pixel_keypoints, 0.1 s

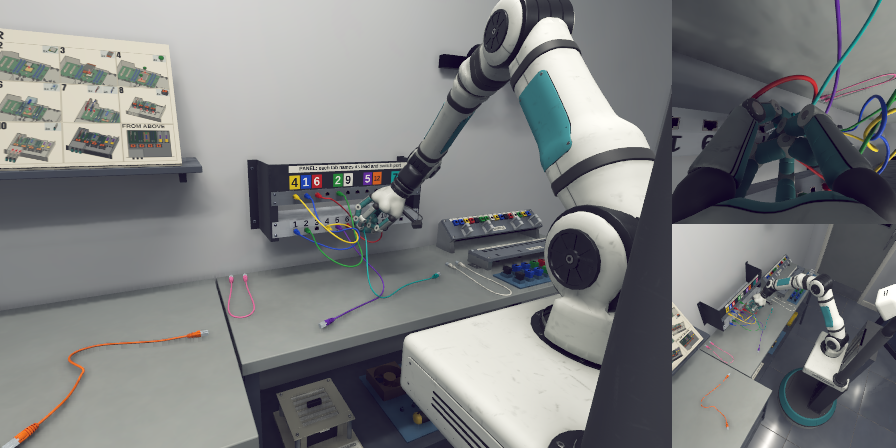R 84 17 1018, -58 70 41, -81 -45 -38, 10, tips 0 -2 138, -14 5 115, 6 14 140, -8 19 142, 21 7 90. Base. Camera 1308, 2 -96 -27

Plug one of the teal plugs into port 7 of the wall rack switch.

R553462503530510502525505505t500518483i495501493m497485492r501487494l499500504 B500500500
